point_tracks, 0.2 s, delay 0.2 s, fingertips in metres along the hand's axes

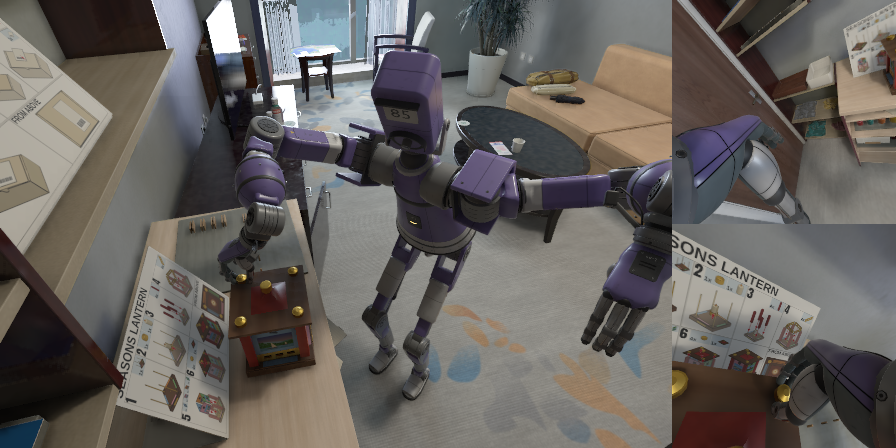R -243 140 921, 8 78 62, -96 -10 25, 26, tips 14 27 124, 24 66 125, 6 70 125, -10 43 56. L 448 157 609, 4 77 63, 66 -49 57, 96, tips 15 12 123, 21 -106 124, 4 -106 125, -13 -107 122. Base. Camera 893, -4 -77 -63
0: (227.9, 243.0, 0.846)
1: (248.4, 279.1, 0.915)
2: (232.3, 276.6, 0.927)
3 thumb: (0.014, 0.027, 0.124)
4 index: (0.024, 0.066, 0.125)
5 middle: (0.006, 0.070, 0.125)
6 ring: (-0.010, 0.043, 0.056)
10: (633.8, 266.0, 0.533)
11: (607.2, 294.7, 0.642)
12: (590.7, 338.8, 0.576)
13 thumb: (0.015, 0.012, 0.123)
14 index: (0.021, -0.106, 0.124)
15 middle: (0.004, -0.106, 0.125)
16 ring: (-0.013, -0.107, 0.122)
base: (0.000, 0.000, 0.000)

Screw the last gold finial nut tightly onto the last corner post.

0: (228.0, 243.8, 0.845)
1: (249.4, 273.0, 0.933)
2: (231.7, 282.3, 0.913)
3 thumb: (0.014, 0.024, 0.124)
4 index: (0.024, 0.069, 0.125)
5 middle: (0.006, 0.069, 0.125)
6 ring: (-0.010, 0.040, 0.063)
10: (633.6, 266.0, 0.533)
11: (607.1, 294.7, 0.642)
12: (590.5, 338.8, 0.576)
